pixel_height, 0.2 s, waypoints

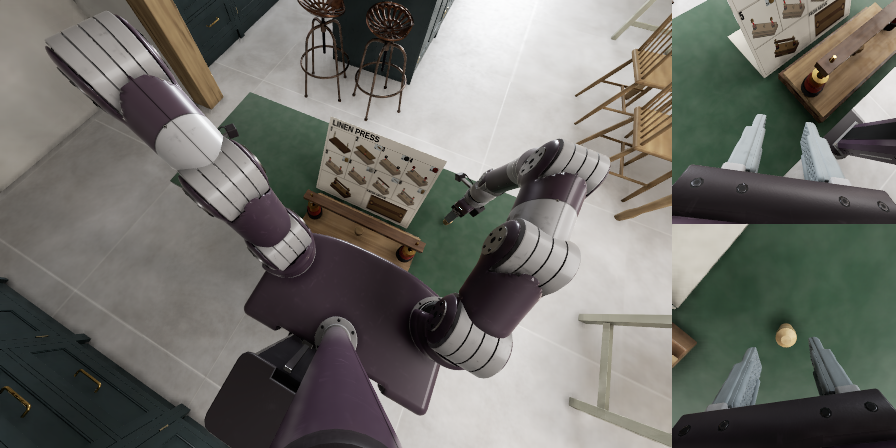R 450 776 338, 0 100 0, 84 0 54, 56. L -249 588 399, 56 82 13, 22 0 -97, 42. Base. Camera 860, 0 93 36, 100 0 0

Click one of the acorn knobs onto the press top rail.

R453214077500500500495 L254171272 B500500500
